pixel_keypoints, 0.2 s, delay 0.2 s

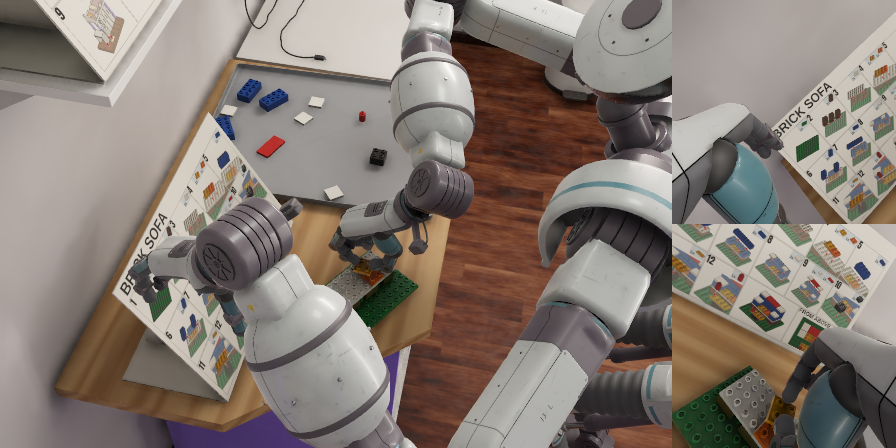R 50 73 1427, -1 67 75, -93 -29 24, 8, tips 24 36 133, 27 74 136, 9 56 79. L -193 113 1075, 0 67 75, 87 36 -32, 119, tips 21 14 152, 30 -130 154, 6 -130 154. Base. Camera 1183, 1 -66 -75

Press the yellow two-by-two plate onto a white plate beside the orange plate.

R525517494527584494518576495t500506498i501493497m500500500 L349537500402649500321589500
